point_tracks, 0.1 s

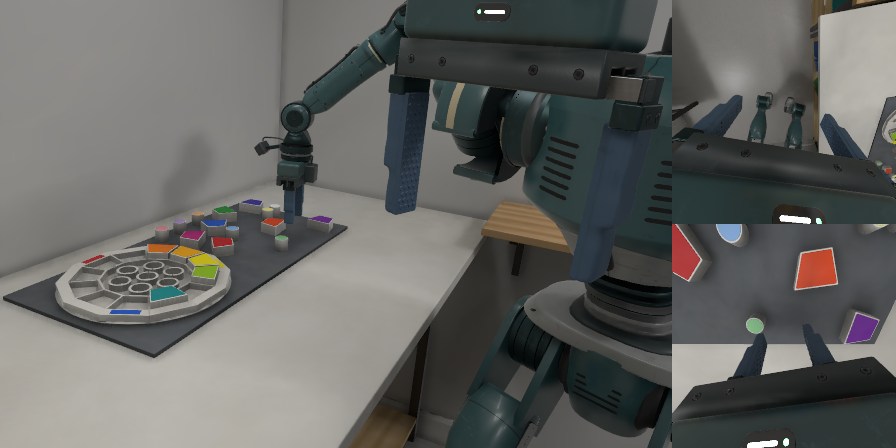R -92 -22 1148, -7 95 31, 22 -29 93, 51. L 83 -2 297, -7 94 33, -67 -28 68, 110. Base. Camera 1215, 7 -94 -32
0: (294.9, 158.3, 1.110)
1: (287.5, 217.6, 1.114)
2: (297.2, 208.6, 1.181)
10: (522.3, -14.3, 0.258)
11: (395.7, 190.5, 0.342)
12: (600.5, 256.6, 0.253)
base: (0.000, 0.000, 0.000)

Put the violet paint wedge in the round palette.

0: (309.8, 154.1, 1.164)
1: (300.9, 210.4, 1.170)
2: (313.4, 202.6, 1.234)
10: (522.3, -14.3, 0.258)
11: (395.8, 190.5, 0.342)
12: (600.6, 256.4, 0.253)
